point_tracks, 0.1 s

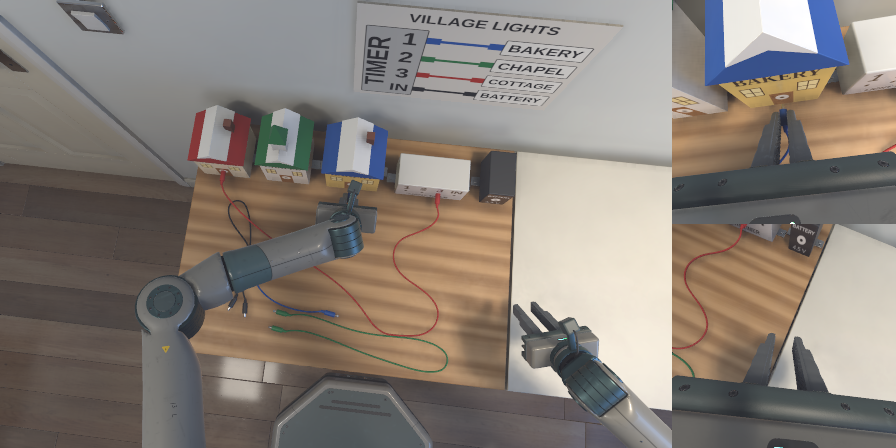R 420 190 1032, -7 -33 94, 99 -15 2, 28. L 33 -61 1150, 7 -33 94, 99 11 -4, 11. Base. Camera 1166, -2 -20 -98
0: (552.8, 339.9, 0.919)
1: (514.7, 310.8, 1.032)
2: (536.1, 307.5, 1.033)
10: (346.0, 213.3, 1.037)
11: (354.8, 198.8, 1.149)
12: (342.3, 197.5, 1.150)
base: (0.000, 0.000, 0.000)

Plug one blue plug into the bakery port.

0: (552.9, 339.8, 0.920)
1: (514.8, 310.8, 1.032)
2: (536.1, 307.4, 1.033)
10: (346.4, 209.7, 1.037)
11: (353.0, 195.4, 1.150)
12: (344.9, 194.5, 1.151)
